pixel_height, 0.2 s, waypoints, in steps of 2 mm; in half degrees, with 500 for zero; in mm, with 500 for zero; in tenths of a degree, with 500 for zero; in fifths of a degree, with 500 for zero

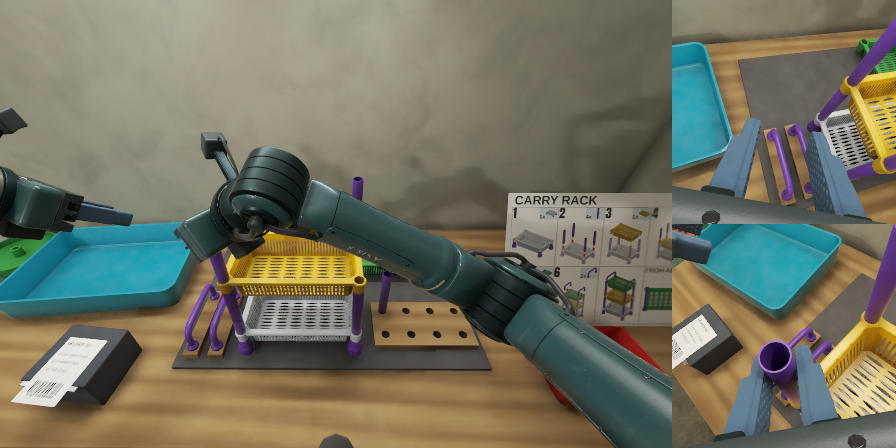R -189 265 329, -61 65 45, 59 -1 81, 19. L -343 244 360, 31 68 67, 91 0 -42, 37. Base. Head 0 36. Camera 1353, 0 59 81, 100 0 0

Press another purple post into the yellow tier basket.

R210242539498500498491 L111214554500500500500 B500500500 E500500
